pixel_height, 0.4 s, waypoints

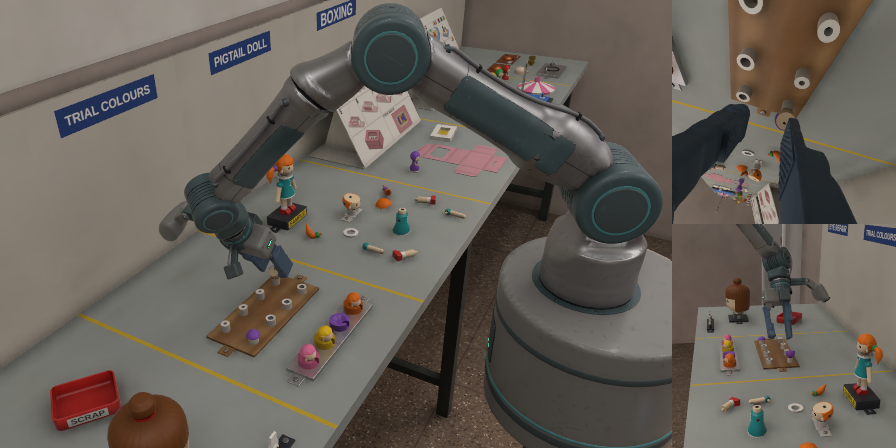R -146 679 991, 25 83 51, -89 -1 45, 36. Base. Camera 760, 0 51 86, 100 1 0

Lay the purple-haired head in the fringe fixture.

R260262063511511505500 B500500500
